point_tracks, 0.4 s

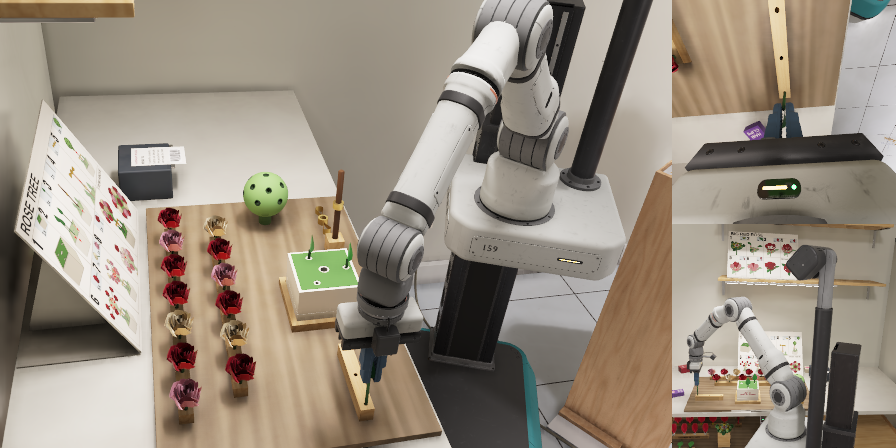R 51 215 1033, -8 82 56, 97 -7 24, 5. Base. Camera 870, 8 -82 -57
0: (379.7, 309.0, 0.965)
1: (361.5, 372.2, 1.030)
2: (378.1, 370.2, 1.036)
base: (0.000, 0.000, 0.000)

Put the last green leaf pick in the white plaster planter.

0: (363.8, 259.3, 0.996)
1: (348.6, 323.9, 1.060)
2: (361.6, 322.6, 1.065)
base: (0.000, 0.000, 0.001)
